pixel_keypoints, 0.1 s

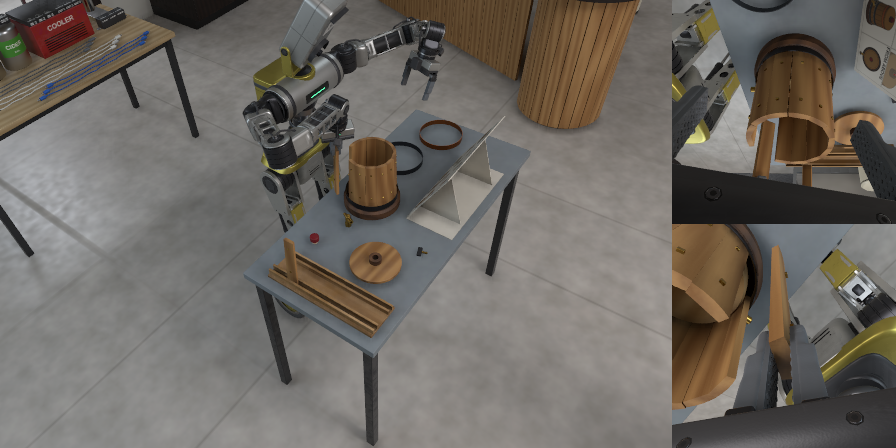R -1 -252 1911, -3 57 82, -97 19 -16, 11. L 279 -478 1962, -23 79 57, 54 59 -60, 110. Base. Camera 1499, -6 -68 -73

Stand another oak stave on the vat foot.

R509350509511386509505387510 L588250500589310500566286500 B500500500
